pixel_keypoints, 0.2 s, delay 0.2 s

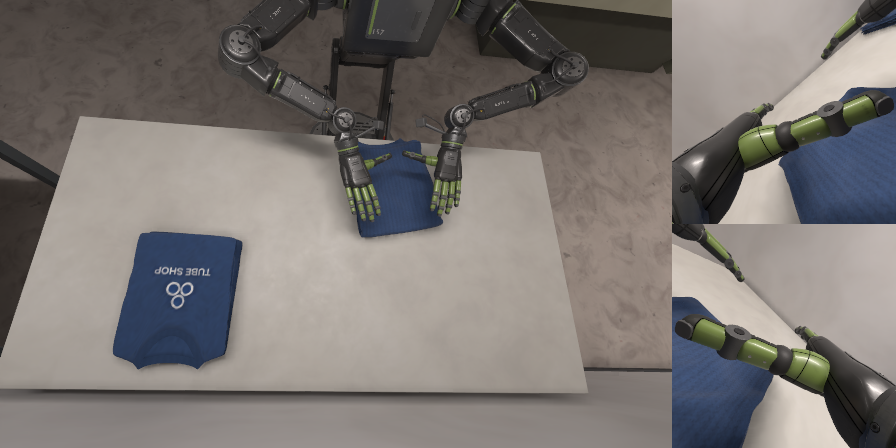R 72 -81 929, 3 63 78, 35 72 -60, 96, tips 123 4 33, 27 142 97, 4 150 105, -18 145 97, -39 125 83. L 289 -98 955, -14 64 76, 11 -75 65, 96, tips 123 -3 33, 27 -142 99, 5 -150 105, -18 -142 100, -38 -125 83. Base. Camera 1740, 10 -31 -95

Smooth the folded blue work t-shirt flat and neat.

R528430539520455534537492537t500499499i500500500m500499500r500500500l500500501 L607414543591440537596479540t500500500i500500500m500500500r500500500l500500501
